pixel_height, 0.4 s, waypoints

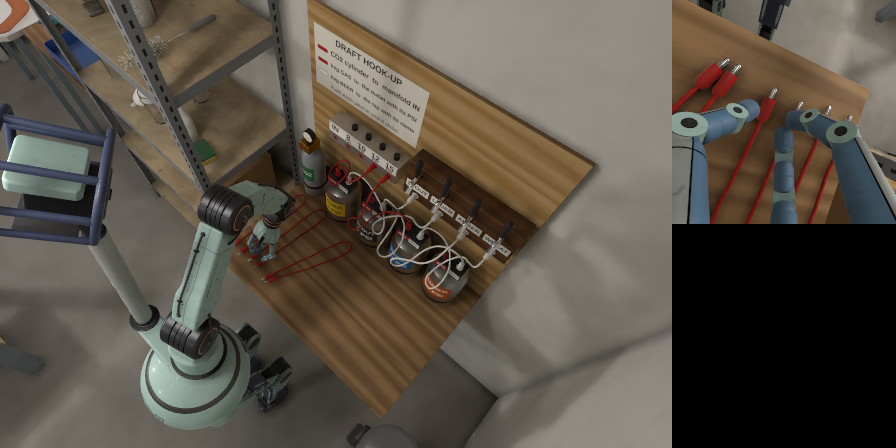R -276 1368 656, -39 87 -30, -64 -2 77, 20, tips 0 -34 146, 9 5 147, -9 5 147. Base. Camera 1444, 0 87 49, 100 0 0

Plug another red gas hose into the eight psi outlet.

R258257037500496507499t500501500i500500500m500499500 B500500500
